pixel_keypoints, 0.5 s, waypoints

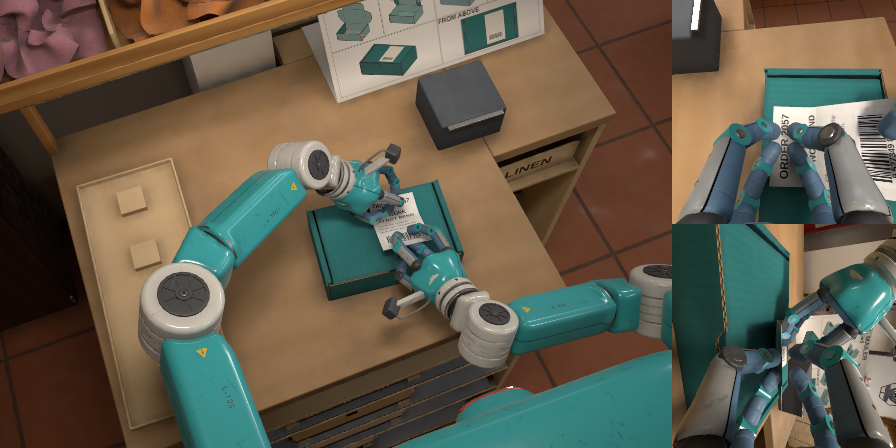R 107 26 1179, -44 -56 71, 54 -79 -29, 16, tips 0 -13 120, 17 0 123, 0 16 123, -12 0 120. L 87 -40 1234, 64 19 75, 69 28 -67, 13, tips 0 13 123, 14 0 123, 0 -13 123, -13 0 123. Base. Camera 1168, -2 -45 -89

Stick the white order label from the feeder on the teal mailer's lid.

R617614487569547486576531490t500510495i478500488m500478487r516500490 L506439507563471503543460510t500500500i500500500m500487504r489500504 B500500500
